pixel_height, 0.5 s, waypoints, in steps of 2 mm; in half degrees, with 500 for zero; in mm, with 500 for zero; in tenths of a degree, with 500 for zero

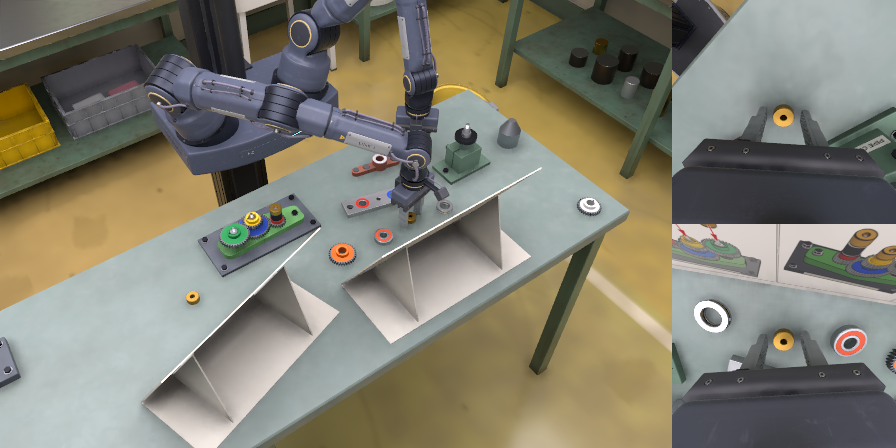R 153 1225 1094, 0 100 0, -68 0 -74, 47. L 185 1226 1355, 0 100 0, 99 0 -16, 48. Base. Camera 2091, -2 75 66, 100 3 0

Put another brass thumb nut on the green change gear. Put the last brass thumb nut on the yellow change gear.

R410215433500500500453 L414145432500500500452 B500500500
